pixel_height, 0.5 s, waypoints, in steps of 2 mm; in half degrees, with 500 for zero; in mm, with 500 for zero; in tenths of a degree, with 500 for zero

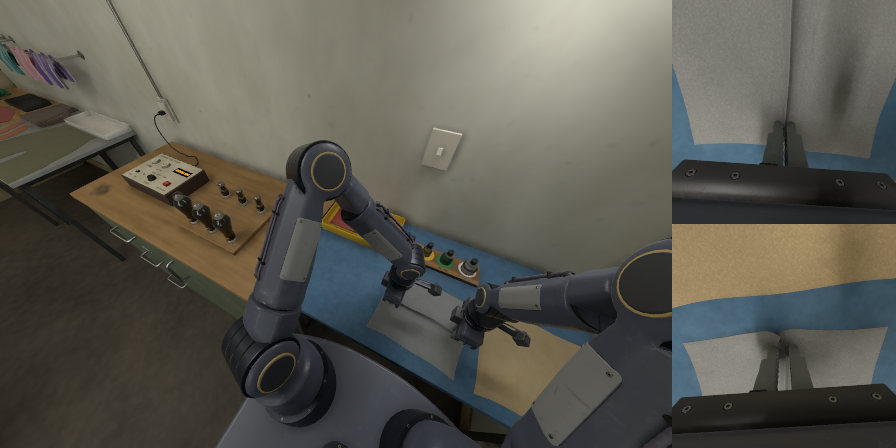R 343 685 184, 0 100 0, -52 0 -85, 12. L 176 685 285, 1 100 0, -52 0 -86, 2. Base. Camera 1539, 0 75 66, 100 0 0

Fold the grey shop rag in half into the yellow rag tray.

R455332425500500501494 L391298425500500500498 B500500500
